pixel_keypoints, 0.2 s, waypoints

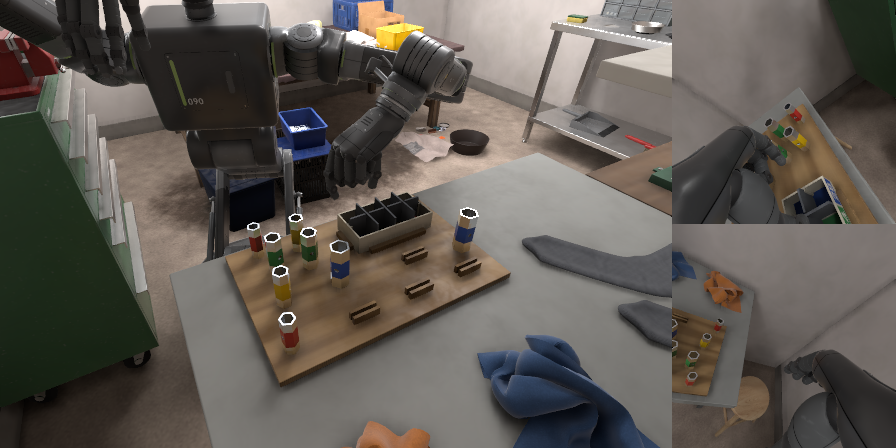R -282 -235 521, 1 79 62, 8 61 -79, 96, tips 15 -12 123, 21 106 124, 4 106 125, -13 107 122, -28 104 102. L 29 -63 652, -2 81 59, 87 -28 41, 41, tips 15 -7 124, 15 -82 125, 6 -44 75, -10 -41 66, -22 -39 60. Camera 467, -2 -79 -61

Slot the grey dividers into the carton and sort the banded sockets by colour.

R260111500308229500279262500 L508352476517448476495460482t500488500i500508500m500500500r500500500l500500500
